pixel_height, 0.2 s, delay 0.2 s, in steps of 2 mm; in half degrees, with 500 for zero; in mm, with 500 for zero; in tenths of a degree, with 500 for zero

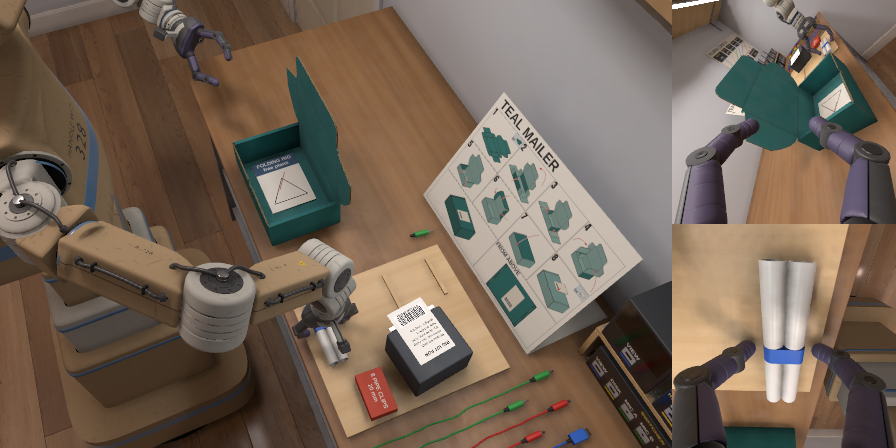R -35 1145 510, -7 98 16, -93 0 -38, 57, tips 0 -37 146, 0 36 146. L -264 969 1045, 67 14 -73, -51 80 -32, 51, tips 0 34 146, 0 -33 147. Base. Camera 1910, -1 84 55, 100 1 0

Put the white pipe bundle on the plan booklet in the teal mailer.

R323325382500500500477t500512500i500488500 L219067470i500500500 B500500500
